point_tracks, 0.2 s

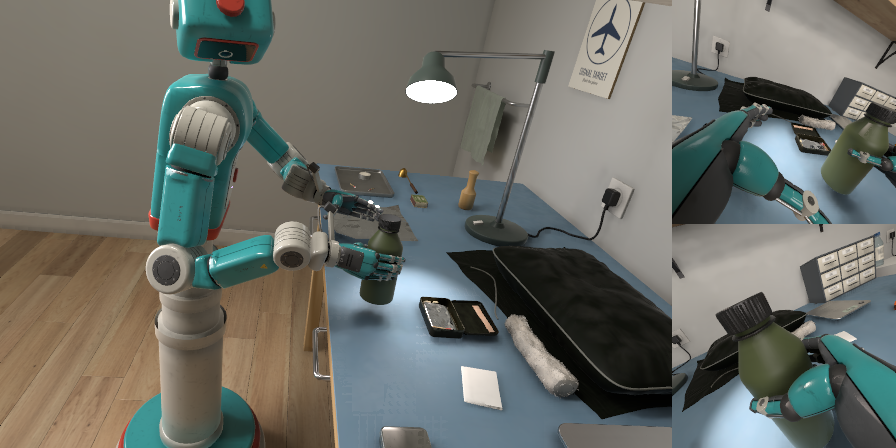R 83 52 793, 65 1 76, 72 33 -62, 52, tips 10 2 82, 14 65 83, 3 63 83, -9 64 80, -18 64 70. L 37 -12 904, 28 64 -72, -95 8 -30, 63, tips 10 25 70, 14 -88 70, 3 -88 71, -8 -88 68, -21 -83 54. Camera 481, 12 -90 -42
0: (337.8, 257.1, 0.702)
1: (367.3, 246.2, 0.815)
2: (400.1, 261.6, 0.771)
3: (0.010, 0.002, 0.082)
4: (0.014, 0.065, 0.083)
5: (0.003, 0.063, 0.083)
6: (-0.009, 0.064, 0.080)
7: (-0.018, 0.064, 0.070)
10: (336.8, 181.2, 0.990)
11: (333.6, 218.2, 0.891)
12: (373.8, 215.1, 0.916)
13: (0.010, 0.025, 0.070)
14: (0.014, -0.088, 0.070)
15: (0.003, -0.088, 0.071)
16: (-0.008, -0.088, 0.068)
17: (-0.021, -0.083, 0.054)

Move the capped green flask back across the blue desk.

0: (329.1, 269.6, 0.669)
1: (369.5, 259.3, 0.773)
2: (394.7, 273.5, 0.736)
3: (0.013, 0.050, 0.063)
4: (0.014, 0.038, 0.083)
5: (0.003, 0.049, 0.081)
6: (-0.007, 0.057, 0.081)
7: (-0.018, 0.062, 0.071)
10: (336.7, 181.2, 0.989)
11: (333.5, 218.3, 0.891)
12: (373.7, 215.2, 0.916)
15: (0.003, -0.088, 0.070)
17: (-0.021, -0.084, 0.054)
